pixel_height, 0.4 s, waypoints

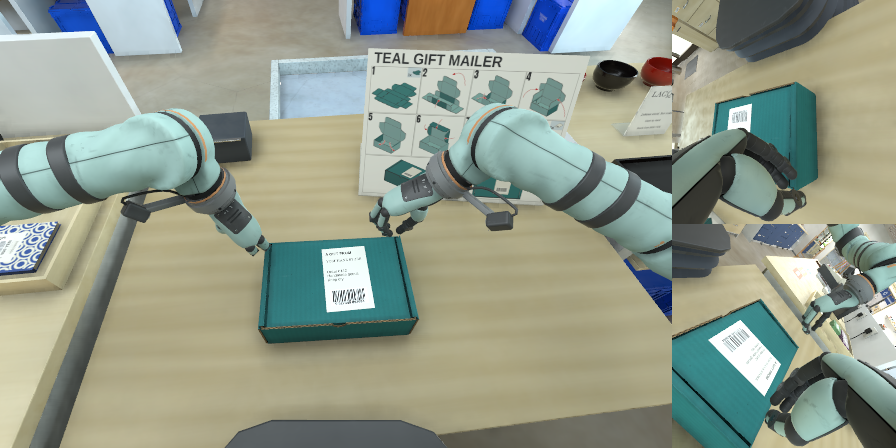R 95 407 297, 0 99 11, -100 1 -2, 6, tips 13 31 103, 18 49 104, 4 52 104. L -149 420 288, -20 88 42, -77 -41 49, 12, tips 13 -27 105, 18 -52 105, 3 -52 105. Base. Head 0 45. Camera 547, 0 80 60, 100 0 0

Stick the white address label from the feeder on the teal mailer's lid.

R371235130494496500507t500495502i499504502m500501501 L256248126492472482501t500501500i500500500m500500500 B500500500
